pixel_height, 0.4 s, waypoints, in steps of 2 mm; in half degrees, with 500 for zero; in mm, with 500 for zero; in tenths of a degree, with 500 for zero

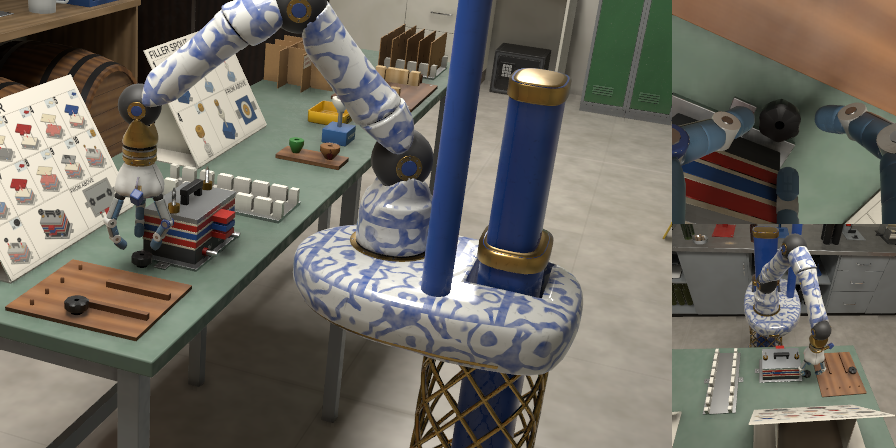R -299 726 1635, 1 100 1, -92 0 39, 53, tips 0 -32 147, 29 16 147, -31 21 147. Base. Camera 1635, 3 38 93, 100 -8 0

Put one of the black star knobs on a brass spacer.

R138237454500480500491t500500500i498499501m503494499 B500500500
